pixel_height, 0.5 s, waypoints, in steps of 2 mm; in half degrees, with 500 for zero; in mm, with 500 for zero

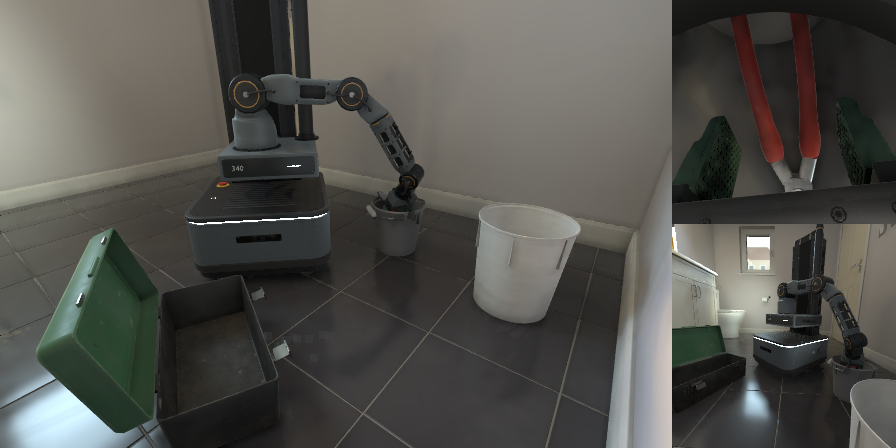R 215 493 1204, -20 88 43, -91 0 -42, 72. Camera 637, -1 41 91, 100 2 0

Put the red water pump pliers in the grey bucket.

R397185127500500500500
